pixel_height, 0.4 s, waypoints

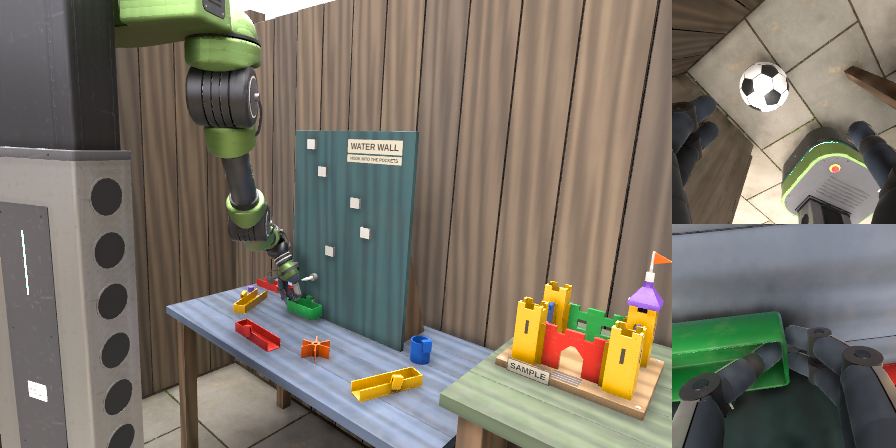R -137 546 1428, 10 97 21, -73 -7 68, 1, tips 0 -10 145, 12 8 147, -12 8 147. L -829 504 1460, -3 100 0, 100 3 9, 106, tips 0 62 146, 12 -61 147, -12 -61 147. Base. Camera 588, 1 18 98, 100 -4 0

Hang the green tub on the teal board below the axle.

R290296056500500500538t500478501i500522500m500522500 L126283079486518506466t500482500i500518500m500518500 B500500500
